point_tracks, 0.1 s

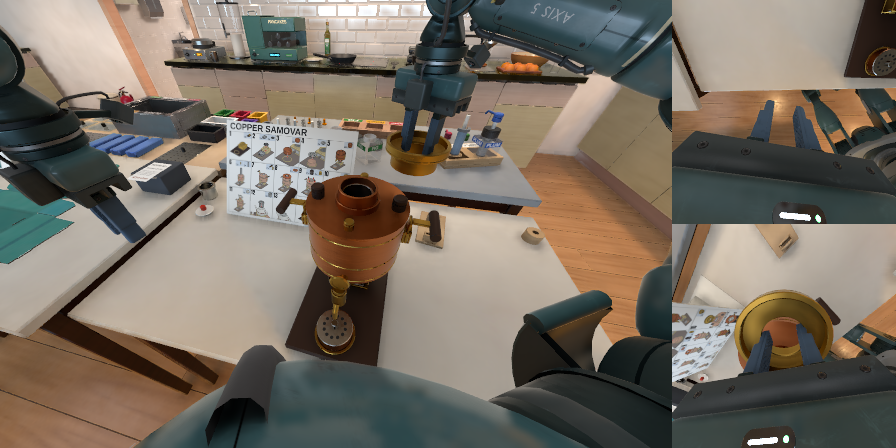R 149 -139 415, 1 73 69, 65 52 -56, 35. L -304 7 323, 0 73 69, 89 31 -33, 28. Base. Head -17 43. Camera 508, 0 -73 -68
0: (434.4, 70.3, 0.332)
1: (403.4, 143.1, 0.430)
2: (428.5, 152.9, 0.399)
10: (52.5, 147.9, 0.241)
11: (134.3, 232.9, 0.315)
12: (115.1, 222.4, 0.331)
base: (0.000, 0.000, 0.000)
head: (-0.293, 0.752)

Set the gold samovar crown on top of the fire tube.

0: (405.2, 61.5, 0.308)
1: (378.3, 140.6, 0.406)
2: (405.2, 151.1, 0.374)
10: (51.8, 148.0, 0.241)
11: (134.0, 233.0, 0.315)
12: (114.8, 222.5, 0.331)
